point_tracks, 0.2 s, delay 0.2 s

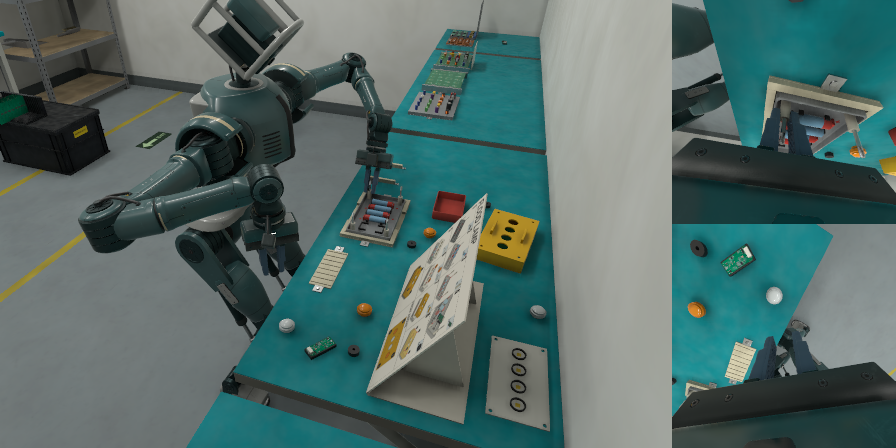R -137 94 1038, -1 82 57, -94 19 -28, 24. L 108 -111 1529, -14 98 16, 95 18 -26, 12. Base. Camera 826, 2 -82 -57
0: (268.0, 220.6, 0.970)
1: (281.8, 264.0, 1.044)
2: (262.2, 268.2, 1.032)
10: (374.8, 150.9, 1.510)
11: (373.8, 189.2, 1.525)
12: (364.0, 187.6, 1.533)
base: (0.000, 0.000, 0.000)

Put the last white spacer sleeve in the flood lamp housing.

0: (268.5, 221.3, 0.969)
1: (282.3, 264.7, 1.044)
2: (262.6, 268.8, 1.032)
10: (374.7, 152.1, 1.512)
11: (371.9, 190.1, 1.529)
12: (365.8, 189.0, 1.534)
